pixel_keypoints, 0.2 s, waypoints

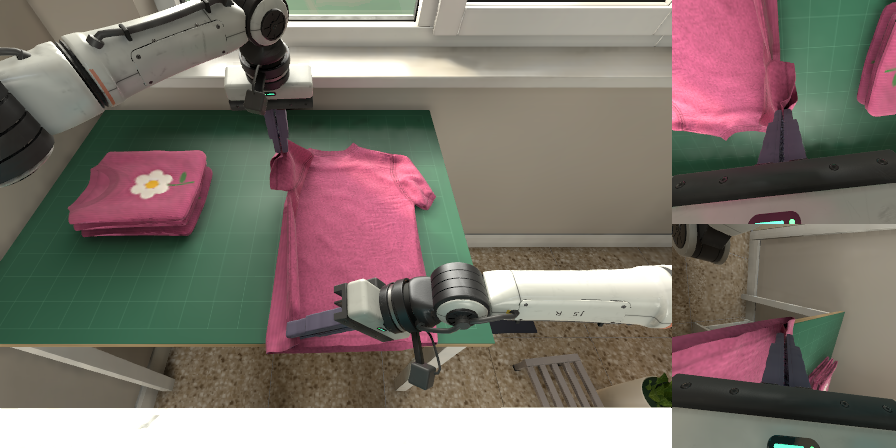R -63 170 500, -82 33 47, -57 -47 -67, 3. L -109 -158 617, -5 39 92, -99 7 -8, 2. Base. Head 0 55. Camera 1295, 0 -57 -82

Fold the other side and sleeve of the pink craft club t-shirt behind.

R525635502465659498457655505 L443318507445383507453382508
